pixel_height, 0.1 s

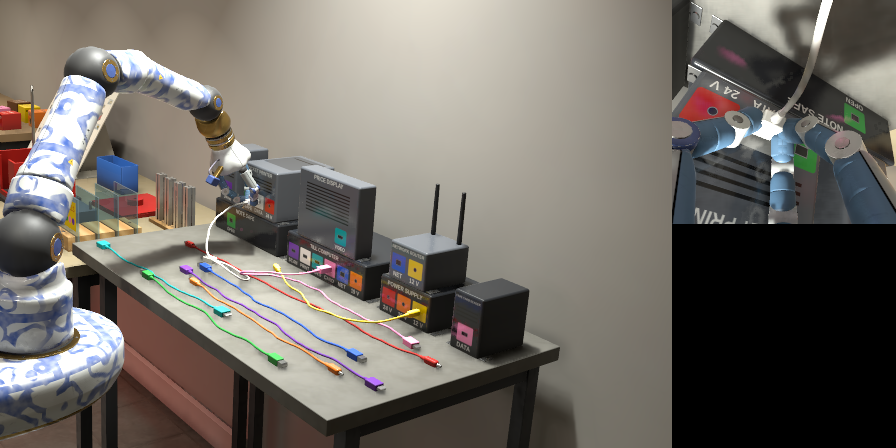R -168 534 1995, 34 88 33, -65 -3 76, 7, tips 0 -25 145, 3 2 145, -6 2 147. Base. Camera 653, 2 28 96, 100 -6 0

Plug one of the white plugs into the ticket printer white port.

R250197118505499505540t500536477i460477448m543477446 B500500500
